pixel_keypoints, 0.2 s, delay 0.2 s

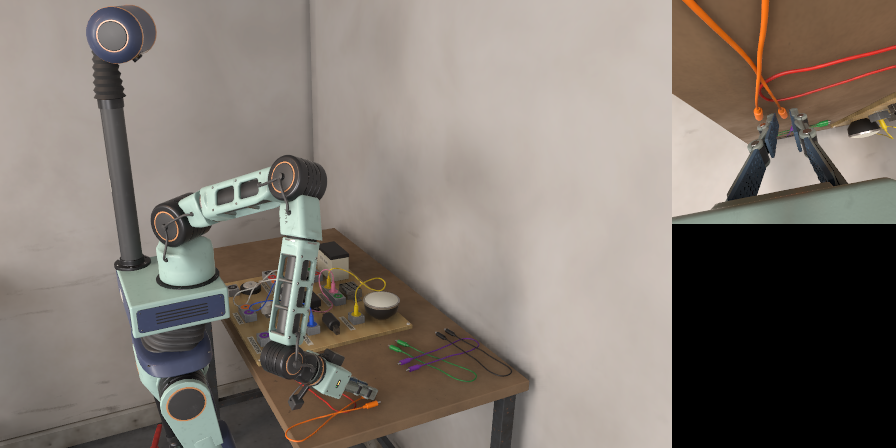R 64 373 1426, 60 39 70, -66 -25 71, 22. Base. Camera 873, -1 -94 -35

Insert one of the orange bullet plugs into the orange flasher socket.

R495729501534752501521740501 B500500500
